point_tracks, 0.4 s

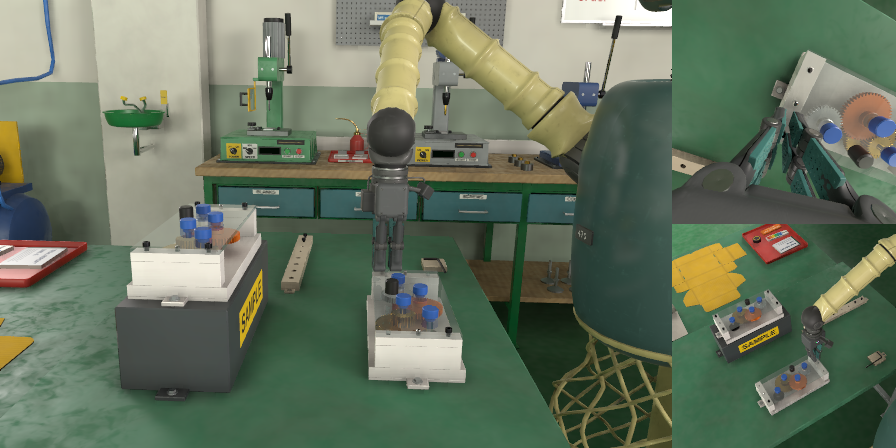R 93 66 1075, -1 97 24, 7 24 -97, 8. Base. Camera 1271, 2 -97 -25
0: (388.1, 194.5, 1.047)
1: (384.8, 257.0, 1.089)
2: (387.2, 261.6, 1.062)
base: (0.000, 0.000, 0.000)

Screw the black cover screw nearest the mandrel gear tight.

0: (387.5, 194.3, 1.039)
1: (388.7, 258.4, 1.075)
2: (381.1, 260.5, 1.062)
